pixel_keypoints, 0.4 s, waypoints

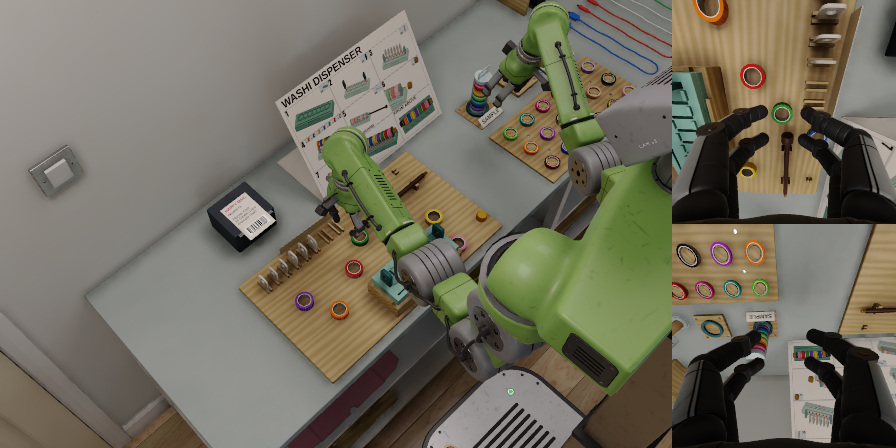R 392 -314 1664, -14 35 93, -73 59 -34, 50, tips 18 -33 147, 18 33 147, -18 33 147, -18 -33 147. L 33 -9 1598, 5 54 84, -68 -59 43, 36, tips 18 26 146, 18 -26 147, -18 -26 147, -18 26 147. Base. Camera 1462, -5 -53 -84

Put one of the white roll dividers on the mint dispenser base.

R685256500676286501654312500t500500500i500500500m500501500r500499500 L477463527472495526490519525t500500500i500499500m500500500r500500500
